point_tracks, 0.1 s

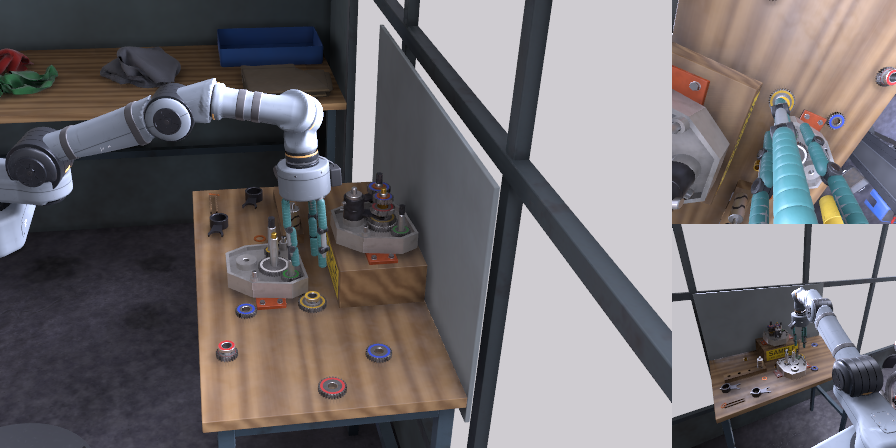R -50 64 1721, 7 91 41, -22 42 -88, 47. Base. Camera 1020, 2 -87 -49
0: (304.9, 199.6, 1.671)
1: (313.8, 247.4, 1.750)
2: (305.6, 262.6, 1.691)
base: (0.000, 0.000, 0.000)

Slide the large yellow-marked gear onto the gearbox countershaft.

0: (308.8, 218.6, 1.680)
1: (318.5, 265.6, 1.758)
2: (310.4, 281.1, 1.699)
